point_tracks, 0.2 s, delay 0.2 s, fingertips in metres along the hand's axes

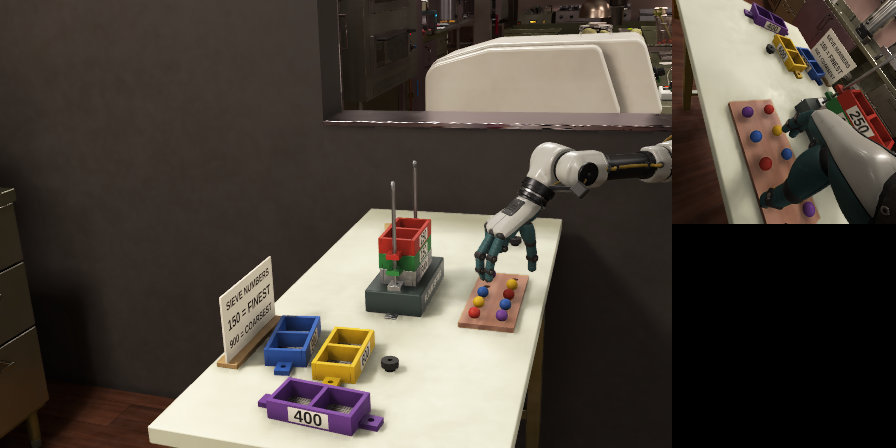R 335 88 1459, 4 95 31, -92 15 -35, 88, tips 15 -5 124, 23 98 125, 6 99 126, -10 40 66, -22 39 60. Base. Camera 1375, -5 -95 -31
0: (510.5, 209.3, 1.422)
1: (532.0, 264.1, 1.478)
2: (484.4, 273.8, 1.440)
3 thumb: (0.015, -0.005, 0.124)
4 index: (0.023, 0.098, 0.125)
5 middle: (0.006, 0.099, 0.126)
6 ring: (-0.010, 0.040, 0.066)
7 little: (-0.022, 0.039, 0.060)
base: (0.000, 0.000, 0.000)

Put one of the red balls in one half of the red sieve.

0: (510.2, 211.3, 1.423)
1: (531.7, 266.0, 1.478)
2: (484.4, 275.6, 1.441)
4 index: (0.024, 0.099, 0.126)
5 middle: (0.006, 0.100, 0.126)
7 little: (-0.021, 0.039, 0.060)
